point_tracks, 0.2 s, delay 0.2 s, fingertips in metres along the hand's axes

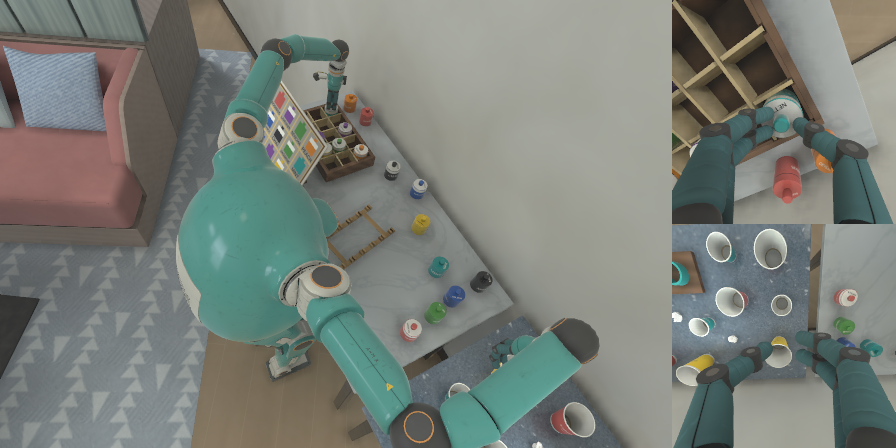R 370 316 860, -10 53 84, -47 -78 43, 25, tips 0 -21 145, 12 20 147, -12 20 147. L -15 -481 1592, -11 53 84, 10 -84 54, 20, tips 0 18 145, 12 -19 147, -12 -19 146. Base. Camera 1970, 9 -52 -85
0: (536.2, 356.3, 0.759)
1: (513.5, 379.6, 0.851)
2: (500.1, 360.3, 0.870)
3 thumb: (0.000, -0.021, 0.145)
4 index: (0.012, 0.020, 0.147)
5 middle: (-0.012, 0.020, 0.147)
10: (334.4, 77.1, 1.491)
11: (331.7, 98.9, 1.603)
12: (330.6, 105.7, 1.581)
13 thumb: (0.000, 0.018, 0.145)
14 index: (0.012, -0.019, 0.147)
15 middle: (-0.012, -0.019, 0.146)
base: (0.000, 0.000, 0.000)

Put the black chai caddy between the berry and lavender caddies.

0: (536.1, 356.3, 0.759)
1: (513.5, 379.5, 0.851)
2: (500.0, 360.3, 0.870)
3 thumb: (0.000, -0.022, 0.145)
4 index: (0.012, 0.021, 0.147)
5 middle: (-0.012, 0.021, 0.147)
10: (335.2, 73.0, 1.473)
11: (332.5, 94.9, 1.587)
12: (331.2, 102.7, 1.562)
13 thumb: (0.000, 0.023, 0.145)
14 index: (0.012, -0.021, 0.147)
15 middle: (-0.012, -0.021, 0.146)
